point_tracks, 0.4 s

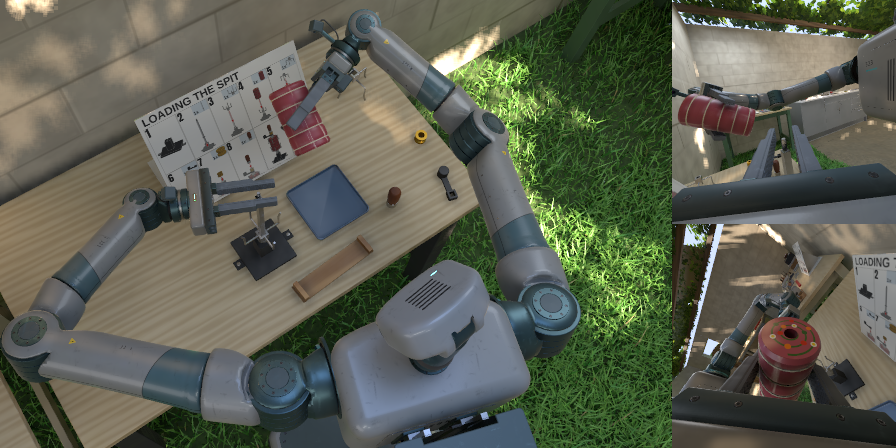R -94 -208 1454, -59 80 -11, -21 -3 98, 72. L -135 -65 1428, 99 -14 10, 17 91 -37, 30. Base. Camera 2338, 6 -39 -92
0: (323.8, 79.3, 1.467)
1: (293.4, 121.4, 1.409)
2: (286.7, 126.2, 1.499)
10: (210.9, 199.5, 1.416)
11: (270.9, 202.5, 1.419)
12: (267.7, 180.9, 1.438)
base: (0.000, 0.000, 0.000)

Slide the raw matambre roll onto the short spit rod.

0: (280.1, 80.1, 1.386)
1: (254.8, 128.7, 1.327)
2: (247.7, 134.3, 1.414)
10: (211.0, 199.6, 1.416)
11: (271.1, 202.6, 1.419)
12: (267.9, 180.9, 1.437)
